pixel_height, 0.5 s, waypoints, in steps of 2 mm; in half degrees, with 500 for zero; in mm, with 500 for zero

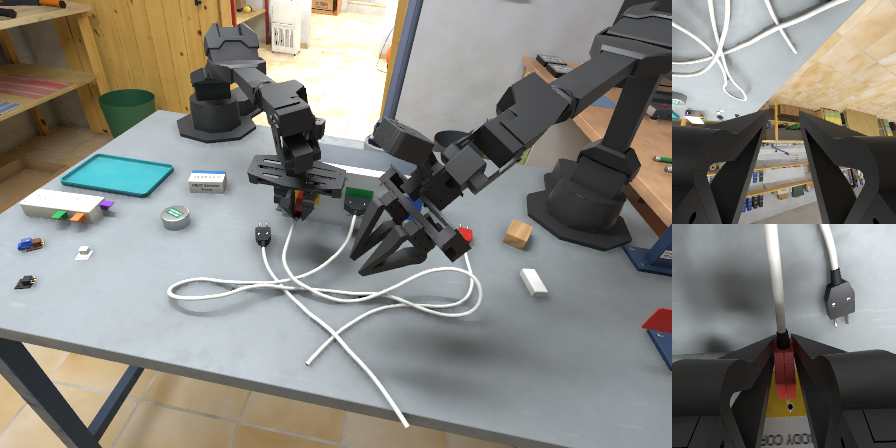R -33 394 525, 4 96 27, -98 -1 18, 13. L 56 303 320, -69 67 -27, 30 -8 -95, 28. Camera 1278, 5 62 78, 100 -8 0

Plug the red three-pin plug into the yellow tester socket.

R298209443500500500495 L361258488500500500499
